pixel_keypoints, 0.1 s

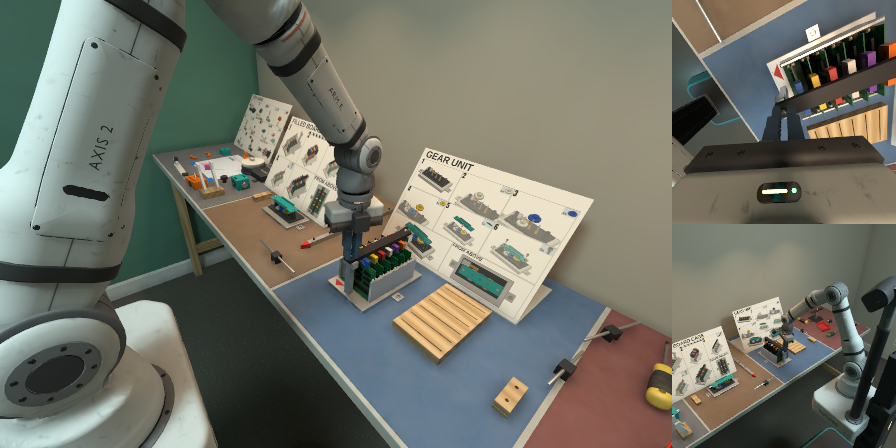R 33 62 666, -3 86 50, 94 -15 32, 8. Base. Camera 517, 3 -86 -51

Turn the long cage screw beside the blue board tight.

R517469501510541510519542492 B500500500
